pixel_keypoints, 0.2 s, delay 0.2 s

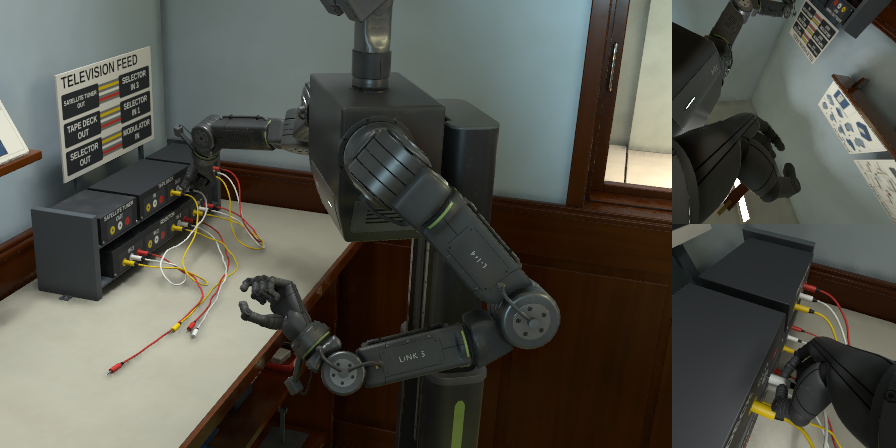R -385 -81 2281, -57 81 14, 32 6 95, 2, tips 13 28 90, 16 47 92, 6 38 53, -9 36 47, -19 35 43. L -150 109 1383, -87 -33 -36, 1 73 -69, 11, tips 14 -23 91, 14 -56 92, 6 -37 63, -8 -34 56, -18 -33 50. Base. Camera 892, 3 -93 -36

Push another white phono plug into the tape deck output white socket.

R375394500346450498352453502t501494501i499508500m500500502r500499501l500500501 L471637500t500501500i500500500m500500500r500500499l501500499 B500500500
